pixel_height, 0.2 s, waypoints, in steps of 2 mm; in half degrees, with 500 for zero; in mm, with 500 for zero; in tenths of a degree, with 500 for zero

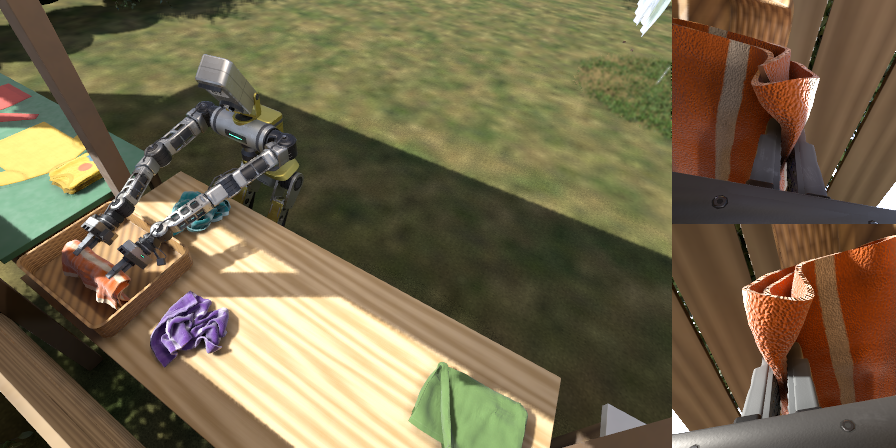R -841 1004 697, -44 21 -87, 11 98 18, 8. L -694 1005 609, -59 21 -78, -11 -98 -18, 7. Base. Camera 1936, 4 75 66, 100 -6 0

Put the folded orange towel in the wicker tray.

R082252462505501497498 L114275461505500497498
